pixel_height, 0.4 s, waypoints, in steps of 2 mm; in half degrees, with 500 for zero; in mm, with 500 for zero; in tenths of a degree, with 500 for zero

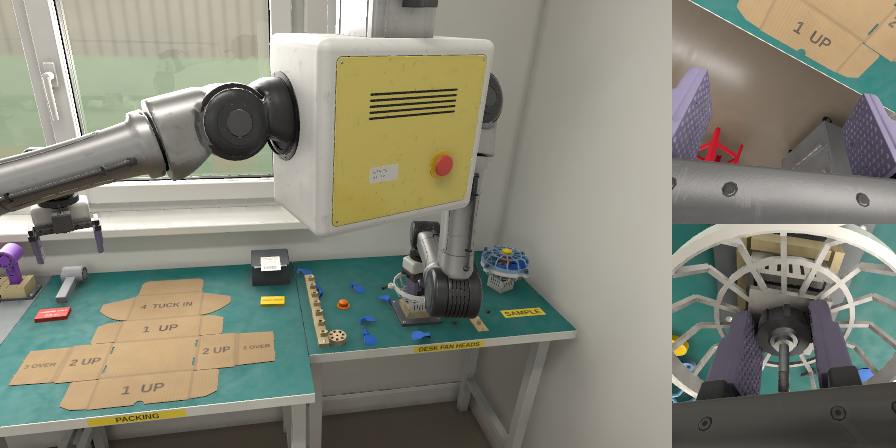R 255 697 1103, 0 100 0, -88 0 -48, 36. L -523 441 813, 0 100 0, 87 0 49, 94. Base. Camera 1540, 1 41 91, 100 -3 0

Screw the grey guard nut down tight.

R417288422500503500515 L070248550 B500500500
